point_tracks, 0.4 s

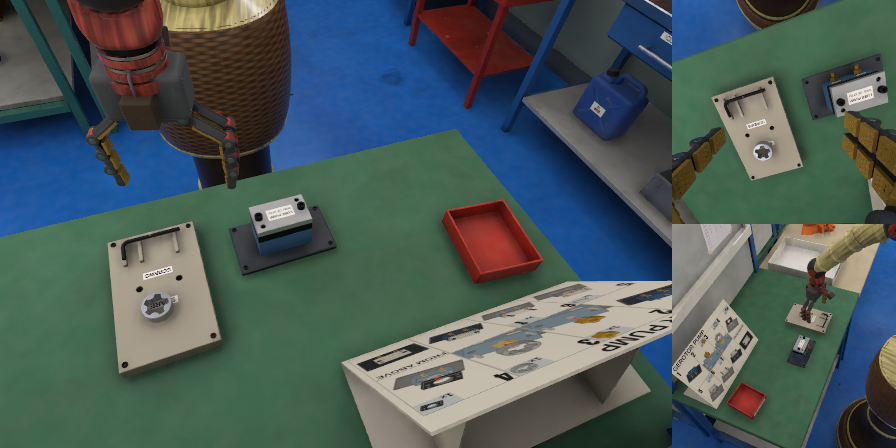R -218 -61 578, -6 60 80, 99 -5 11, 132. Base. Camera 619, 5 -60 -80
0: (152.8, 108.1, 0.482)
1: (120.9, 181.0, 0.570)
2: (234.0, 176.7, 0.586)
base: (0.000, 0.000, 0.000)

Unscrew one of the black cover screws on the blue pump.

0: (184.6, 110.7, 0.488)
1: (164.5, 177.1, 0.584)
2: (244.3, 183.2, 0.585)
